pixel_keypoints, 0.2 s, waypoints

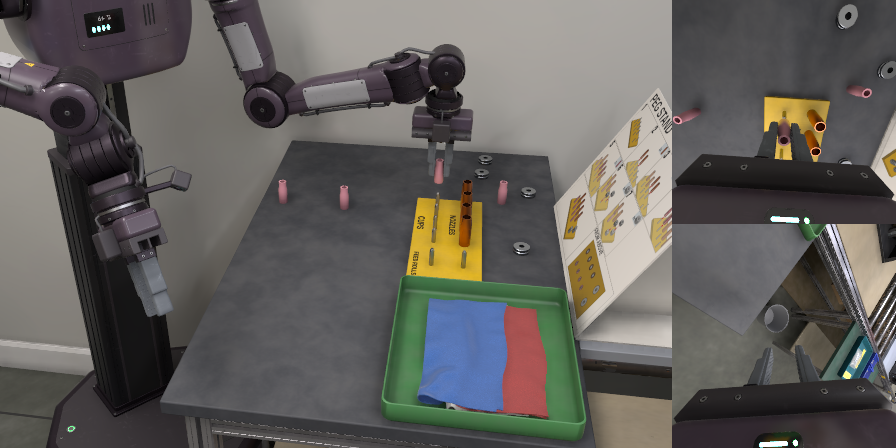R -231 105 1006, 33 94 7, 52 -12 -84, 31. L 202 -107 1515, 1 86 51, 98 9 -16, 18. Base. Camera 1604, -1 -86 -51

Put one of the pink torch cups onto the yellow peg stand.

R290490500316621500329619500 L604340504609425504593424503 B500500500
